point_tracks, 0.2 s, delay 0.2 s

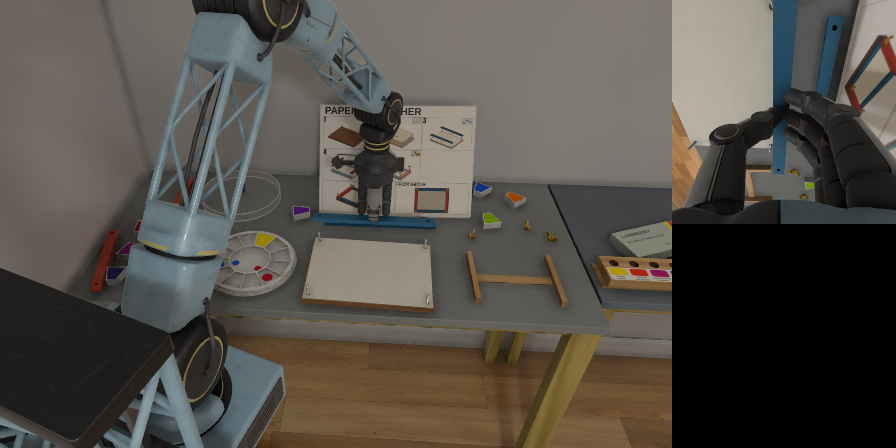R 94 -34 1260, 1 78 62, 10 -62 78, 1, tips 0 -14 176, 30 10 178, 0 10 178, -30 10 178. Base. Camera 864, 0 -78 -62
0: (374.6, 168.3, 1.185)
1: (372.6, 211.8, 1.251)
2: (373.0, 206.8, 1.268)
3: (0.000, -0.014, 0.176)
4: (0.030, 0.010, 0.178)
5: (0.000, 0.010, 0.178)
6: (-0.030, 0.010, 0.178)
base: (0.000, 0.000, 0.000)

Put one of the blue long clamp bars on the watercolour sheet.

0: (374.2, 178.7, 1.179)
1: (372.0, 221.9, 1.245)
2: (372.4, 216.9, 1.261)
3: (0.000, 0.005, 0.166)
4: (0.030, -0.001, 0.174)
5: (0.000, 0.000, 0.173)
6: (-0.030, 0.000, 0.173)
